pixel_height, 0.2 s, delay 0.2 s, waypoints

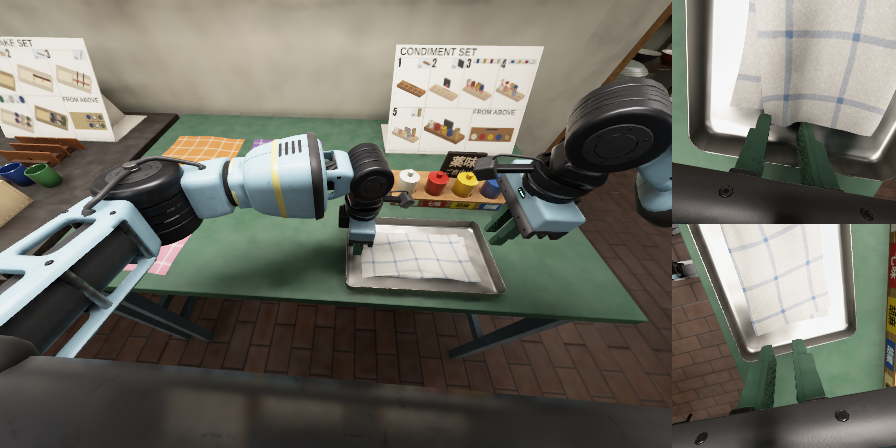R 287 327 235, 1 100 7, 6 -7 100, 17. L 50 441 285, 0 100 0, -7 -1 -100, 26. Base. Head 4 52. Camera 458, 0 79 61, 100 0 0

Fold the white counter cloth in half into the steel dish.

R495232131500499500500 L356243016500500500495 B500500500 E498499
